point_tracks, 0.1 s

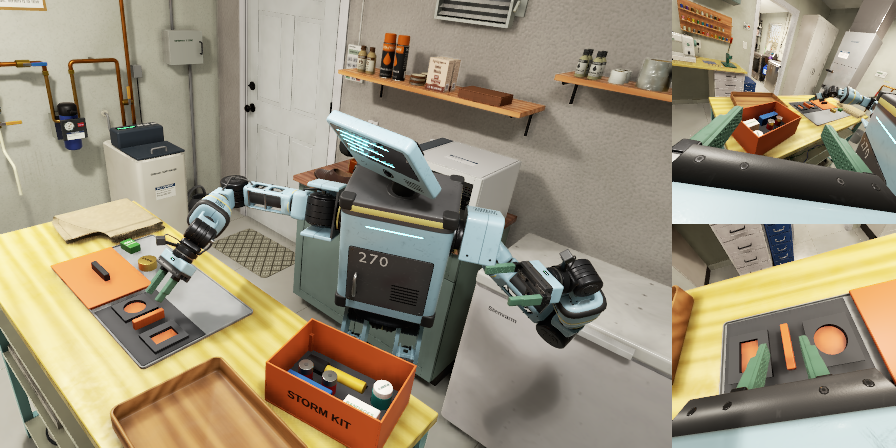R -511 197 1313, -55 82 -17, -73 -37 58, 42. L 388 143 1089, -99 6 -14, -15 -50 85, 110. Base. Camera 1890, 9 -89 -45
0: (180.4, 257.4, 1.334)
1: (160.2, 297.7, 1.295)
2: (149.1, 287.6, 1.331)
10: (547.6, 279.8, 1.106)
11: (488.3, 267.8, 1.145)
12: (513.8, 301.6, 1.034)
base: (0.000, 0.000, 0.000)

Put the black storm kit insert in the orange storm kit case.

0: (179.6, 259.8, 1.335)
1: (158.9, 299.6, 1.298)
2: (148.7, 290.3, 1.331)
